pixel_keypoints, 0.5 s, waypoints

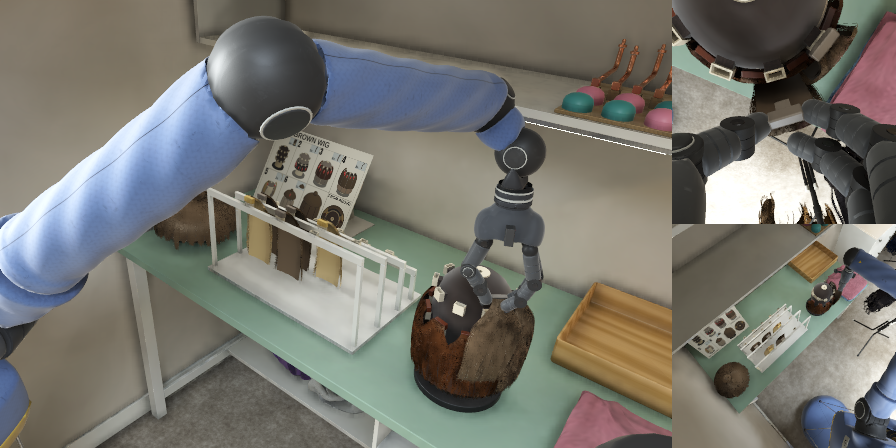R 290 129 931, 0 92 40, 96 11 -26, 18, tips 0 -22 176, 15 23 178, -15 14 176. Base. Camera 850, 5 -88 -47

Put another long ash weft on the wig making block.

R667511512652600510665603514t500505498i500490497m500500500 B500500500
